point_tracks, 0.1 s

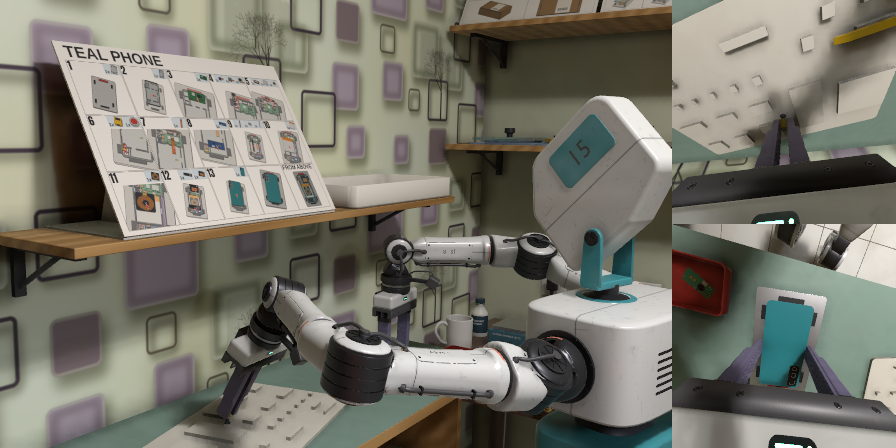R 127 312 1608, -3 99 14, -52 11 -85, 78. L -198 339 1319, -43 83 36, -52 10 -85, 12. Base. Camera 541, 1 -99 -13
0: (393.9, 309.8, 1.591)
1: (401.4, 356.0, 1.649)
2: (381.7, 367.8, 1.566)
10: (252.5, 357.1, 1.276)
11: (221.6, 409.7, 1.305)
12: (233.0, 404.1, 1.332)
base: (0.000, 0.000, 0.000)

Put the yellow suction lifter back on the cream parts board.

0: (393.1, 316.6, 1.593)
1: (399.9, 363.1, 1.647)
2: (382.1, 374.1, 1.572)
10: (252.1, 357.3, 1.277)
11: (223.5, 408.9, 1.311)
12: (230.5, 405.4, 1.328)
